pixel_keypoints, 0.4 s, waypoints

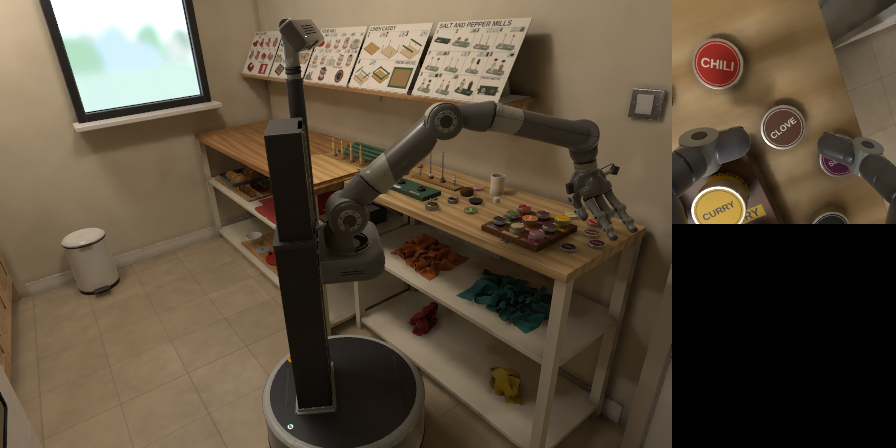R 790 -8 1364, 33 87 37, 15 34 -93, 53, tips 0 -39 162, 30 125 157, 0 37 164, -30 125 157. Base. Camera 675, -8 -90 -42

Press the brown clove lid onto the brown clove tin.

R750447501748493498762503505t500500499i500500500m500500500r500499500 B500500500
